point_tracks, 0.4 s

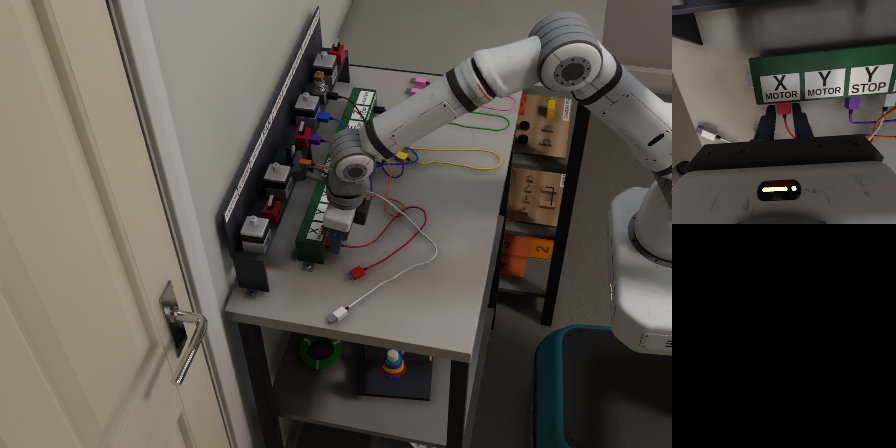R 2 31 1712, -10 64 76, 25 -72 65, 24. Base. Camera 1314, -6 -68 -73
0: (343.7, 196.2, 1.621)
1: (333.3, 248.9, 1.698)
2: (339.3, 231.4, 1.726)
base: (0.000, 0.000, 0.000)

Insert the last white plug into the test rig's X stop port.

0: (345.2, 186.6, 1.585)
1: (334.2, 241.6, 1.660)
2: (338.6, 223.7, 1.689)
